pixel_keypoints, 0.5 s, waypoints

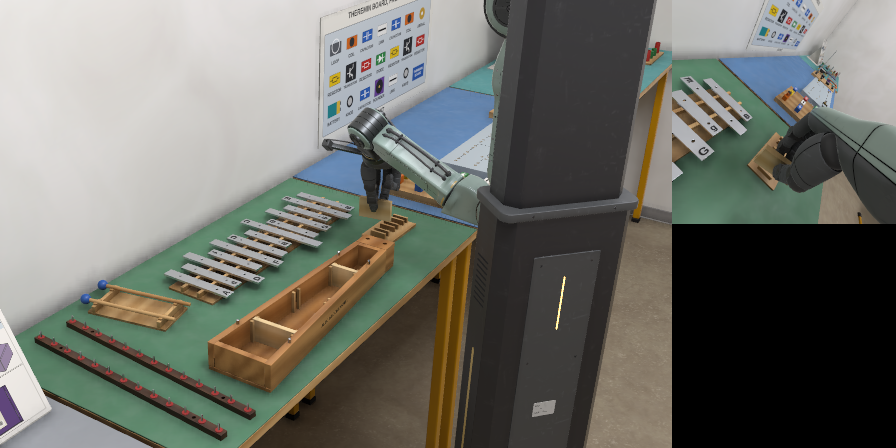R 93 -51 2122, -2 89 45, 38 -41 83, 5, tips 20 45 148, 30 69 150, 8 69 149, -14 51 69. Base. Camera 994, 3 -90 -44

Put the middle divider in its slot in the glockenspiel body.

R517383459519460459516455457t501512496i499494498m500495498r500501498 B500500500
